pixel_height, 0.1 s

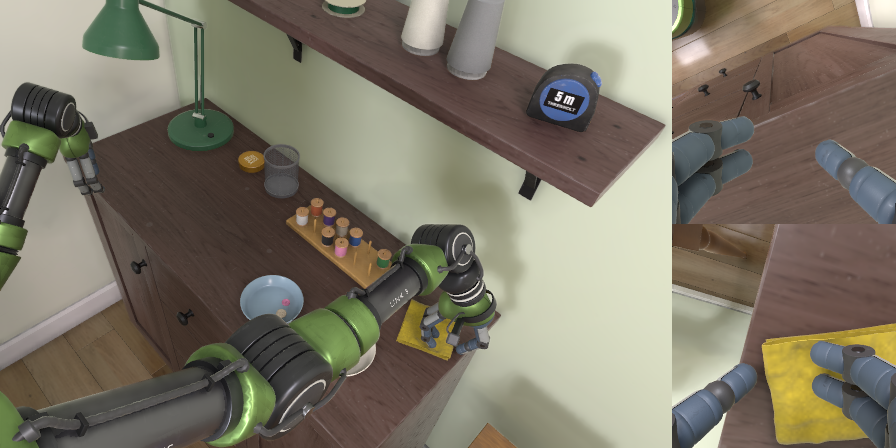R 271 788 484, -2 100 1, -92 -3 38, 34, tips 0 -26 145, 12 25 146, -12 25 146. L -439 721 791, 7 100 7, -29 -5 96, 39, tips 0 29 145, 12 -27 147, -12 -27 147. Camera 823, 6 72 70, 100 -8 0

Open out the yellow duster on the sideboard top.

R446343028500500500501t500499500i500500500m500500500 L093177102500500500501t500501500i500500500m500500500
